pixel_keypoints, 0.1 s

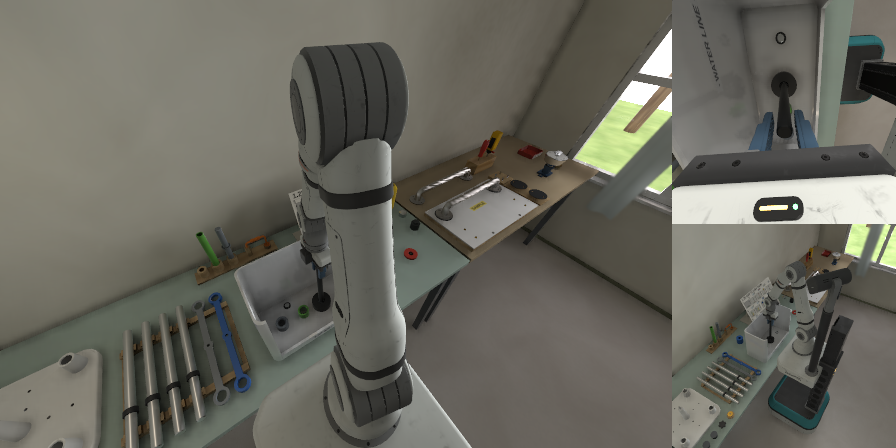R -53 141 750, 0 71 70, 56 58 -59, 27. Base. Head -32 45. Camera 848, 0 -71 -71

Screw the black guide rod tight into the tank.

R480529500475562492489571507 B500500500 E501500
